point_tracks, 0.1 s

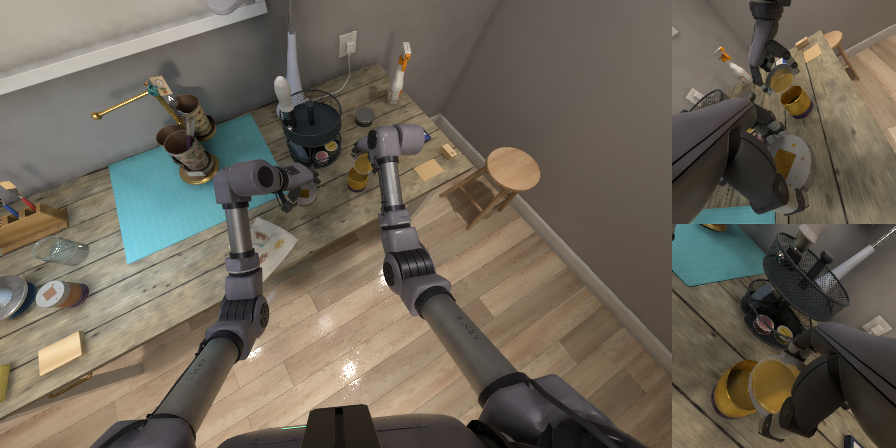R 102 -207 767, 3 35 94, -63 -72 29, 74, tips 15 4 124, 25 95 126, 5 91 126, -12 43 55, -28 40 51. L -94 -89 683, 0 36 93, -67 69 -27, 67, tips 16 -6 124, 24 -87 125, 5 -89 125, -12 -43 56, -28 -40 51. Base. Camera 754, 0 -36 -93
0: (368.5, 137.8, 0.654)
1: (374.0, 171.4, 0.753)
2: (355.7, 153.7, 0.780)
3: (0.015, 0.004, 0.124)
4: (0.025, 0.095, 0.126)
5: (0.005, 0.091, 0.126)
6: (-0.012, 0.043, 0.055)
7: (-0.028, 0.040, 0.051)
10: (298.2, 170.9, 0.571)
11: (294.0, 203.2, 0.671)
12: (314.1, 184.5, 0.695)
13: (0.016, -0.006, 0.124)
14: (0.024, -0.087, 0.125)
15: (0.005, -0.089, 0.125)
16: (-0.012, -0.043, 0.056)
17: (-0.028, -0.040, 0.051)
base: (0.000, 0.000, 0.000)

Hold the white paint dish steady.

0: (368.8, 137.8, 0.654)
1: (372.5, 170.1, 0.756)
2: (357.0, 155.0, 0.778)
3: (0.016, 0.021, 0.124)
4: (0.025, 0.086, 0.127)
5: (0.004, 0.081, 0.125)
6: (-0.012, 0.042, 0.056)
10: (298.2, 170.8, 0.571)
11: (295.8, 201.5, 0.673)
12: (312.4, 186.1, 0.692)
13: (0.017, -0.025, 0.123)
14: (0.025, -0.079, 0.125)
15: (0.003, -0.078, 0.124)
